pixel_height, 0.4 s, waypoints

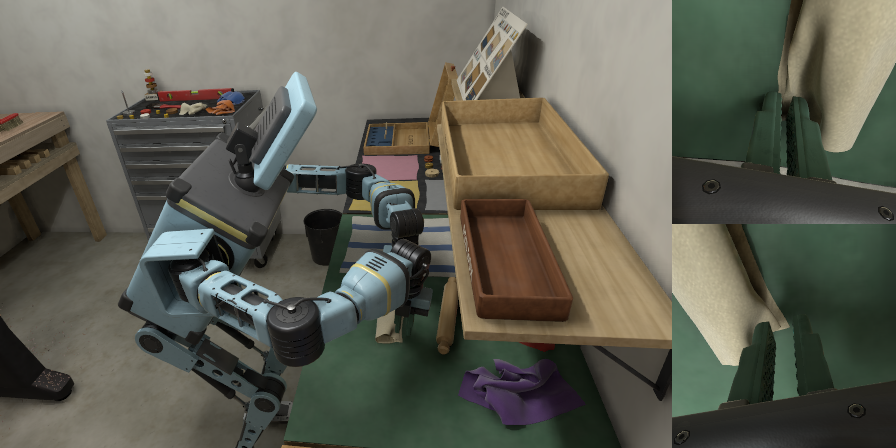R 99 796 810, -7 100 1, 94 7 -33, 15. L 119 820 999, -6 100 2, -98 -6 16, 6. Base. Camera 833, -4 52 86, 100 8 0

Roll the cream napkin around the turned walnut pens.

R403325041499533499503 L401285012500500500501
